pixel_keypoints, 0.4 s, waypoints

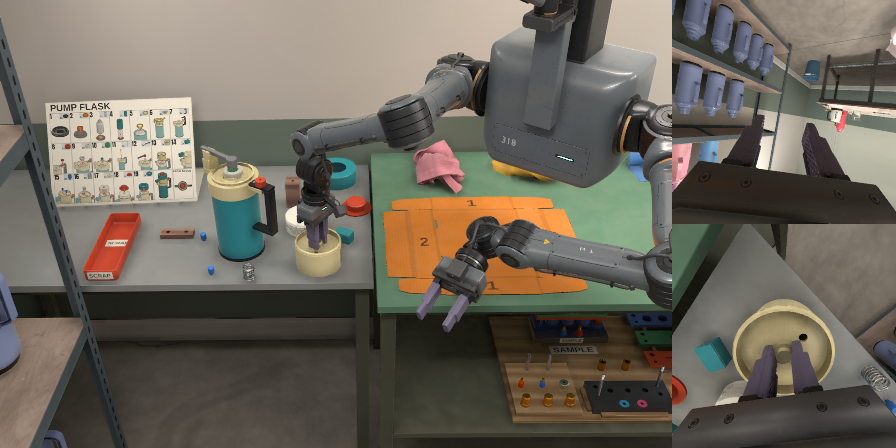R -46 42 1812, 2 82 57, -60 47 -65, 22. L 193 182 1403, -56 74 -36, 78 34 -52, 49. Base. Camera 1876, -3 -82 -57

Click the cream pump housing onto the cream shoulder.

R475426489482485486471491493 L628567500
